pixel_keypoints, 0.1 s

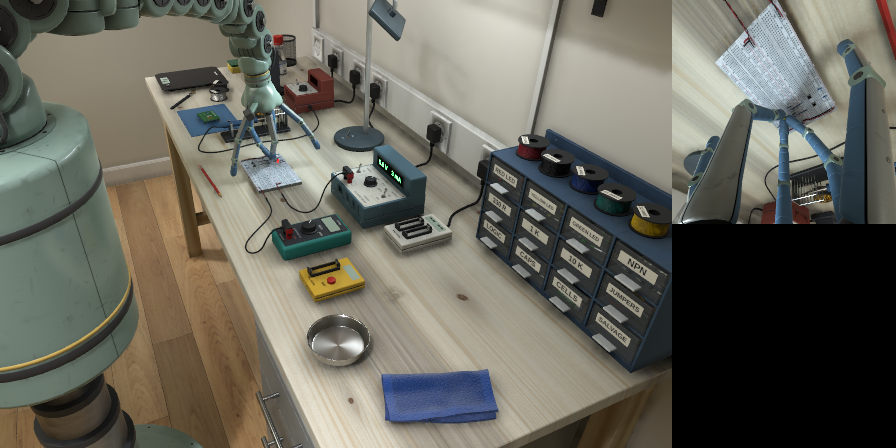R -162 -176 1382, 8 76 65, -42 -57 71, 1, tips 0 -6 191, 109 -35 186, 5 6 191, -4 6 192, -110 -36 185. Camera 665, 0 -83 -56

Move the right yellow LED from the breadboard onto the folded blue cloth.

R427329499436394501434390497t500505497i502500499m496494498r503496498l500500500
